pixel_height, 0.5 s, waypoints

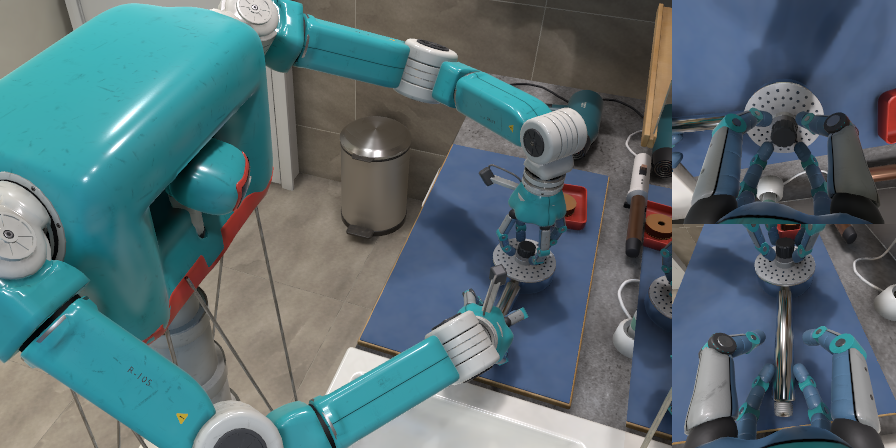R 217 783 660, 36 64 68, 41 55 -73, 46, tips 0 -36 123, 35 0 123, 0 24 125, -24 0 125. L 297 755 803, 0 100 0, -17 0 99, 39, tips 0 26 123, 26 0 123, 0 -26 123, -26 0 123. Base. Camera 832, -1 66 75, 100 2 0

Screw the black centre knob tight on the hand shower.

R490326049500500500485t500500500i500500501m500492497r508500497 L527246075500500500481t500487500i487500500m500512500r511500501
